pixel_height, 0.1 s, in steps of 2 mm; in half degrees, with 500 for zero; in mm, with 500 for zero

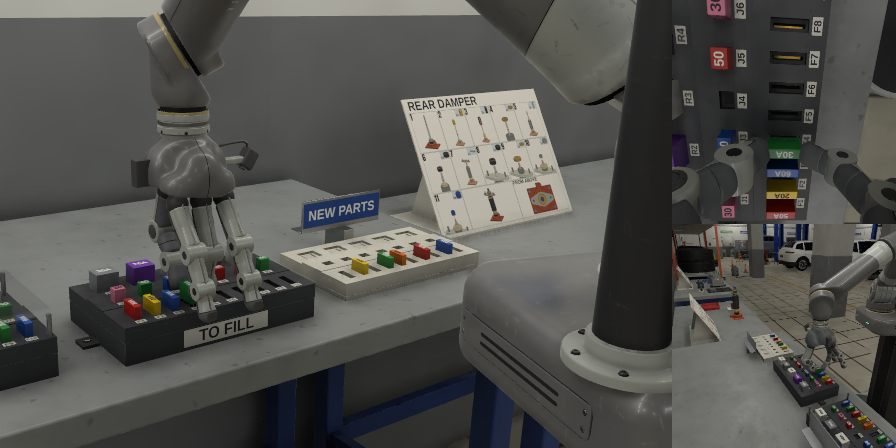R -164 377 992, 2 100 -3, 62 -4 -78, 21, tips 0 -23 175, 30 99 175, 0 22 177, -30 99 175. Camera 1317, 1 29 96, 100 -4 0

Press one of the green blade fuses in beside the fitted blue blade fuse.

R187278469500500500485t500534482i500500500m500449468r500500500
